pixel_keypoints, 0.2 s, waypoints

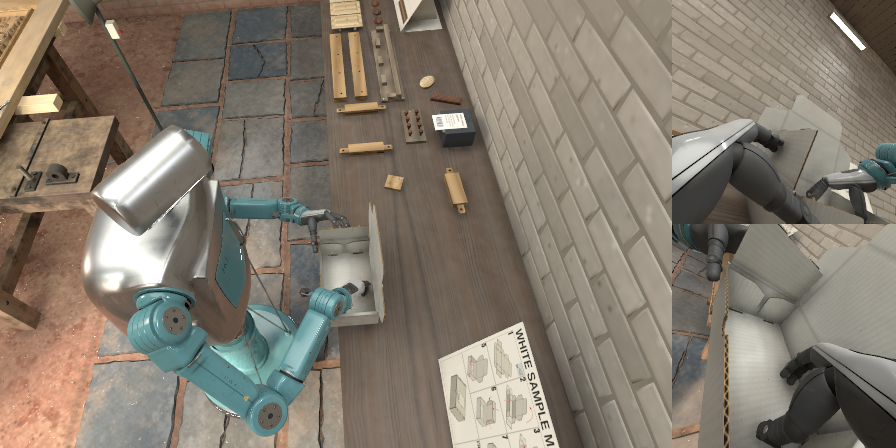R 49 226 1288, 7 54 84, 66 -66 37, 65, tips 15 5 124, 21 87 125, 4 85 125. L -18 46 1325, 36 80 -47, -77 54 33, 96, tips 16 12 123, 22 -105 124, 4 -106 125. Base. Camera 2058, -6 -55 -83

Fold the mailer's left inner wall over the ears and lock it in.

R514590506507629507523601504t500502500i500500500m500502501 L484473489480536500509511490t499500500i501497499m500501500
